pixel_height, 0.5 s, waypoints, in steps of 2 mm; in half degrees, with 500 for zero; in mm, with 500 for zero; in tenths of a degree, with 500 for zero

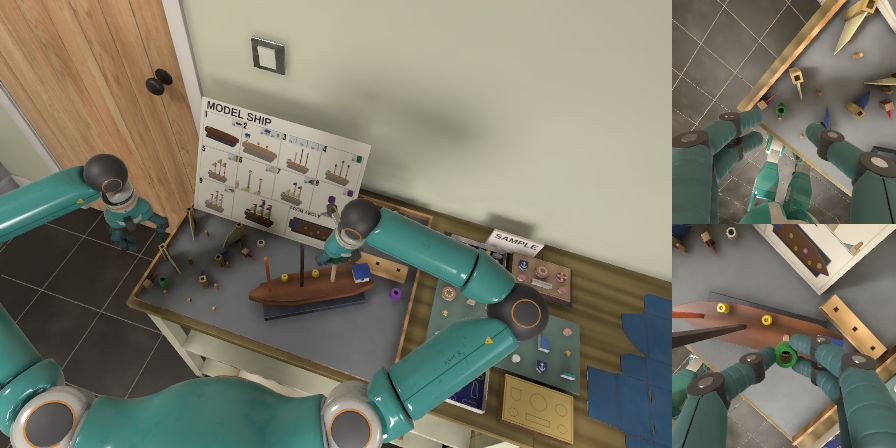R 64 828 462, -11 97 21, 87 -1 49, 11, tips 0 -15 145, 12 13 147, -12 14 146. L -375 855 503, 0 100 1, 93 0 37, 40, tips 0 29 146, 12 -28 147, -12 -27 147. Base. Camera 1839, 6 83 55, 100 -8 0

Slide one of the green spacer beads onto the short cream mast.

R333264485500500500489t500510496i500492497m500492497 L144238492500501500501t500500500i500500500m500500500 B500501499
